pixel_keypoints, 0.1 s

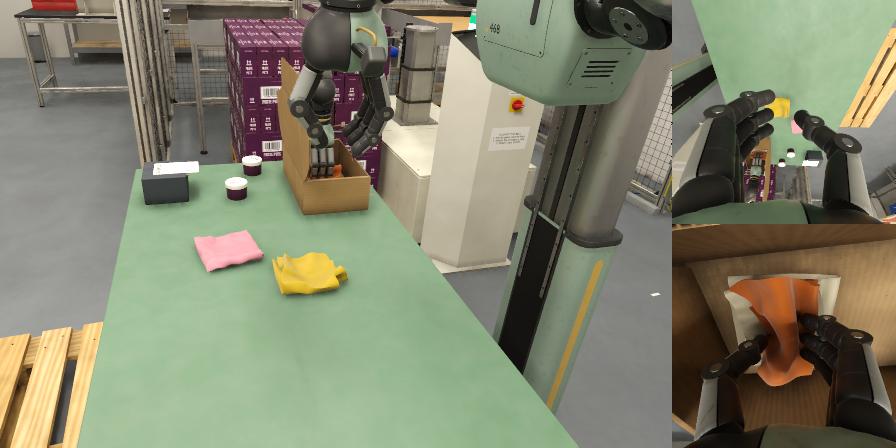R -51 -155 1427, -5 87 49, 25 48 -84, 36, tips 0 -28 145, 23 27 147, 0 26 146, -23 26 146. L 3 -106 587, -6 80 59, -97 9 -22, 23, tips 0 21 145, 23 -19 147, 0 -19 146, -23 -19 146. Base. Camera 587, 4 -88 -48

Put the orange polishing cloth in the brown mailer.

R483360498480413501484426496t500499500i500500500m500501500r500501500 L508212500486368501516365499t500500500i500500500m500500500r500500500 B500500500
